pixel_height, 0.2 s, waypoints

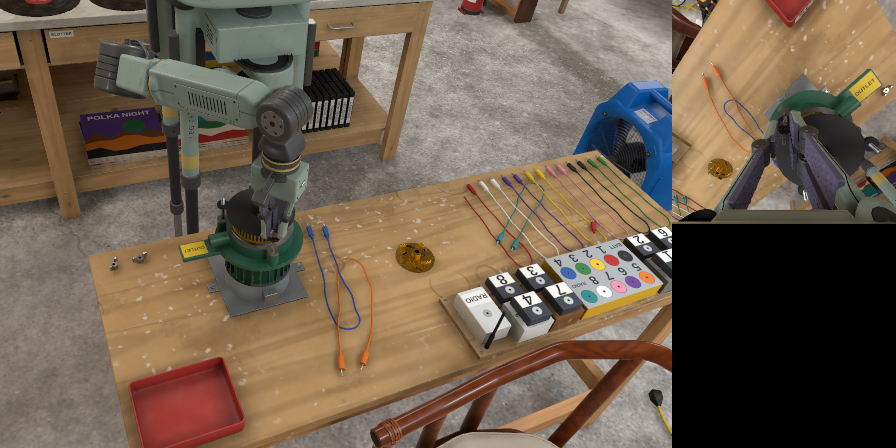R -11 775 795, 0 100 0, -93 0 37, 13. Base. Camera 998, 9 69 72, 99 -13 0

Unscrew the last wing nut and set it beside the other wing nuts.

R275225224500500500497 B499500500
